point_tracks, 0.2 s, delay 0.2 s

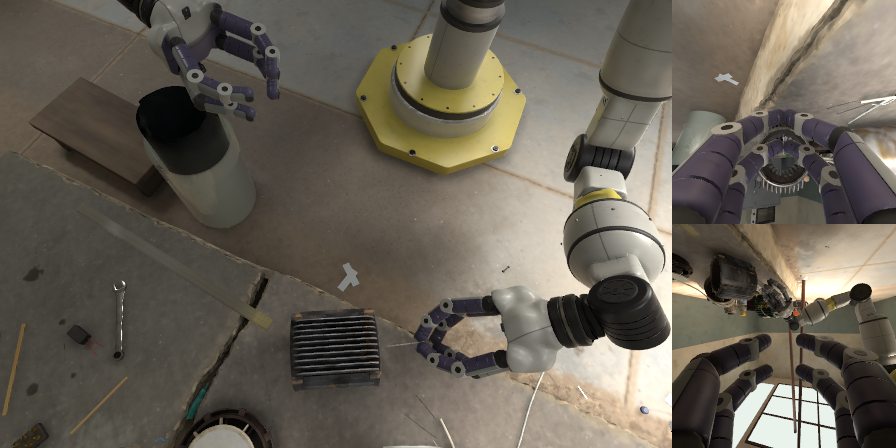R -146 -247 699, 75 65 -10, 64 -70 32, 39, tips 29 -33 235, 29 33 235, -29 33 235, -29 -33 234. L 204 245 783, -72 33 61, 7 91 -41, 0, tips 30 10 236, 29 -10 236, -29 -12 236, -29 11 236. Camera 1072, 1 -41 -91
0: (209.4, 50.2, 0.710)
1: (244.6, 99.1, 0.689)
2: (267.4, 80.3, 0.708)
3: (0.029, -0.033, 0.235)
4: (0.029, 0.033, 0.235)
5: (-0.029, 0.033, 0.235)
6: (-0.029, -0.033, 0.234)
10: (489.4, 332.5, 0.709)
11: (434.2, 346.4, 0.779)
12: (432.5, 336.3, 0.787)
13: (0.030, 0.010, 0.236)
14: (0.029, -0.010, 0.236)
15: (-0.029, -0.012, 0.236)
16: (-0.029, 0.011, 0.236)

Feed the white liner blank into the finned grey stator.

0: (209.4, 50.3, 0.710)
1: (244.6, 99.2, 0.689)
2: (267.4, 80.4, 0.708)
4: (0.029, 0.032, 0.235)
10: (482.9, 335.0, 0.714)
11: (426.5, 347.3, 0.779)
12: (425.0, 337.2, 0.787)
13: (0.030, -0.003, 0.230)
14: (0.029, 0.010, 0.228)
15: (-0.029, 0.007, 0.228)
16: (-0.029, -0.008, 0.228)
